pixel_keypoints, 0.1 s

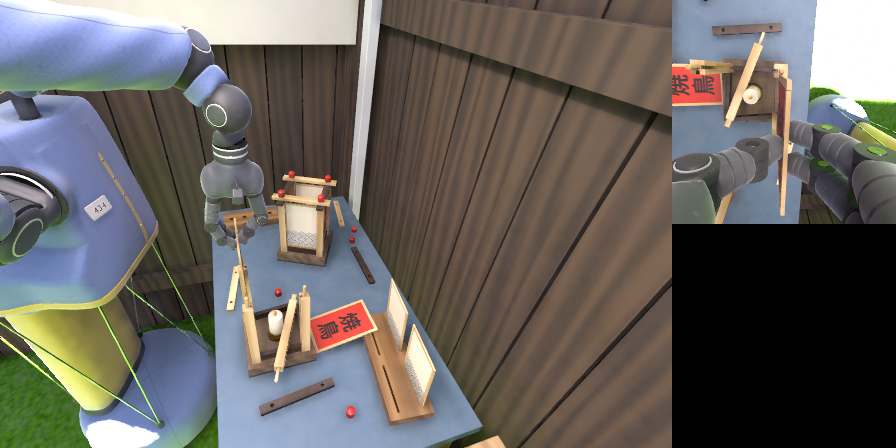R -207 24 701, -11 81 58, -95 8 -29, 0, tips 0 -11 176, 15 10 178, -15 11 178. Base. Camera 1626, 5 -80 -60

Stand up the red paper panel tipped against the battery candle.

R399462528t500511495i500491497m500492497 B500500500
